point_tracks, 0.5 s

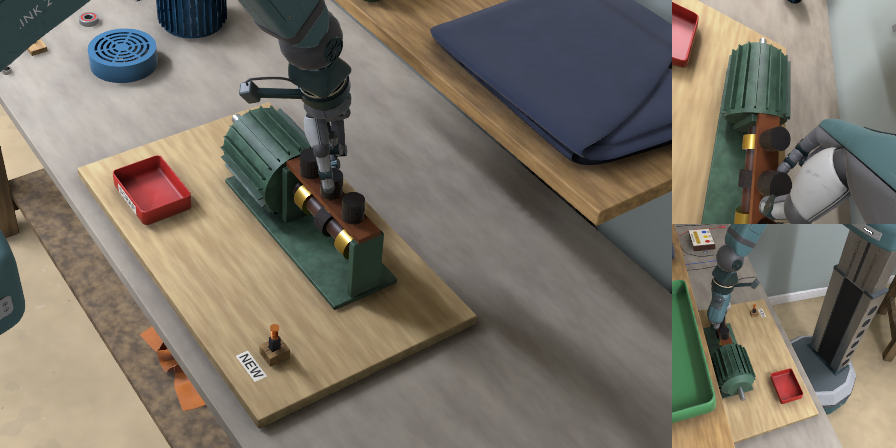R -7 -64 1484, 10 94 33, 16 -34 92, 18, tips 15 23 125, 15 68 125, 7 45 63. Camera 1979, 3 -73 -68
0: (321.1, 87.5, 1.444)
1: (327.7, 179.8, 1.466)
2: (332.4, 171.1, 1.502)
3: (0.015, 0.023, 0.125)
4: (0.015, 0.068, 0.125)
5: (0.007, 0.045, 0.063)

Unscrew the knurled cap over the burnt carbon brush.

0: (360.7, 96.9, 1.428)
1: (320.4, 178.0, 1.467)
2: (341.8, 174.6, 1.498)
3: (0.016, 0.021, 0.124)
4: (0.015, 0.072, 0.125)
5: (0.007, 0.044, 0.067)
